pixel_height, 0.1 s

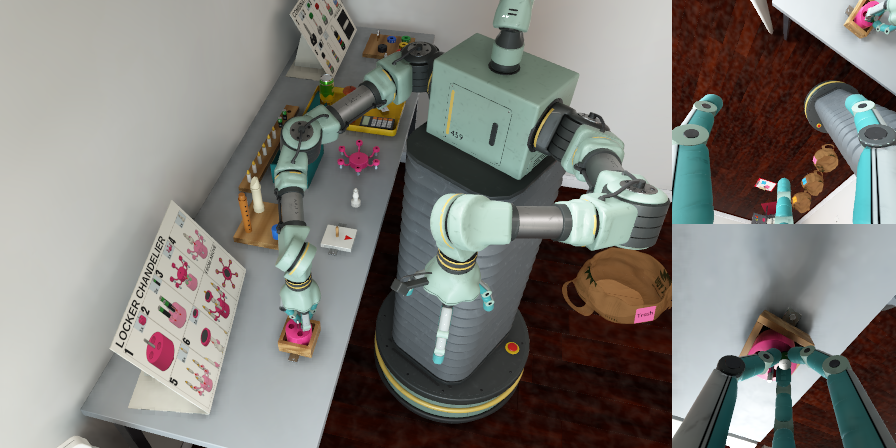R -108 1164 790, 0 100 0, 97 0 -25, 10, tips 0 -12 146, 12 7 147, -12 6 146. L 169 835 570, 0 100 0, -71 0 70, 142, tips 0 82 147, 71 -41 147, -71 -41 147. Base. Camera 1236, -2 72 69, 100 2 0

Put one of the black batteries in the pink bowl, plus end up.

R302315085500500500503t500498500i502501500m498501500 L444315401500500500500 B500500500
